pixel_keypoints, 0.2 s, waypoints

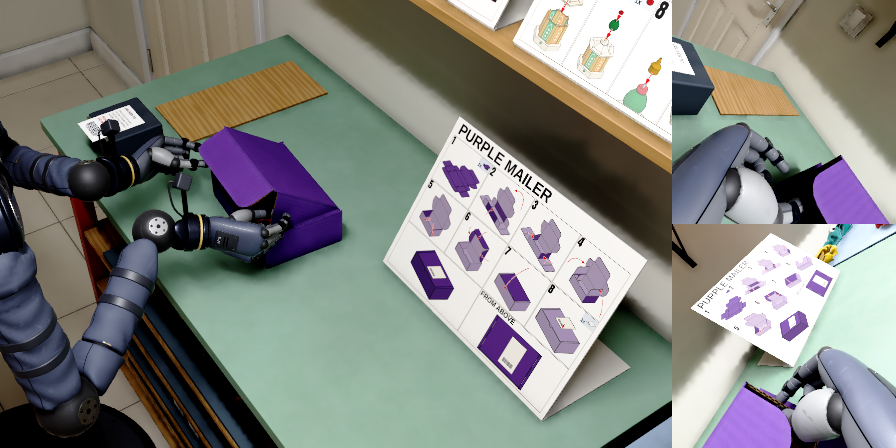R -101 -16 1634, 58 -35 74, 78 49 -39, 0, tips 16 42 124, 16 60 125, 7 44 68, -10 41 60, -21 40 54. L -253 -126 1756, 97 11 22, 12 57 -81, 19, tips 15 -24 124, 15 -70 126, 7 -44 74, -10 -41 66, -22 -39 59. Base. Camera 1182, -1 -75 -67

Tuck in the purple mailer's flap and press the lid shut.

R397521500t499503499i499499499m500500499r500500499l500500500 L297377506361398504361380508t500508500i500492500m500500500r500500500l500500500
